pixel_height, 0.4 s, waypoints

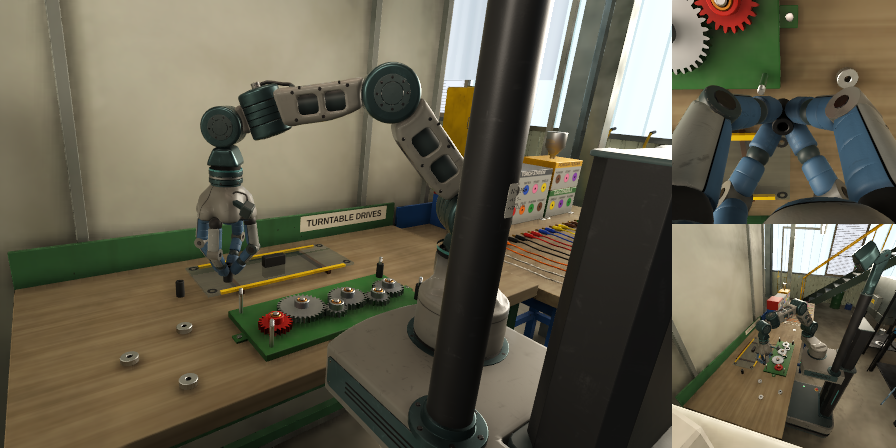R -191 322 734, 0 100 -1, -98 0 18, 12, tips 0 -16 157, 15 0 157, 0 15 157, -17 0 157. Base. Camera 443, 2 30 96, 100 -6 0

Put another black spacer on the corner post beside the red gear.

R272285132499500499488t500511495i483500490m500483490r517500491
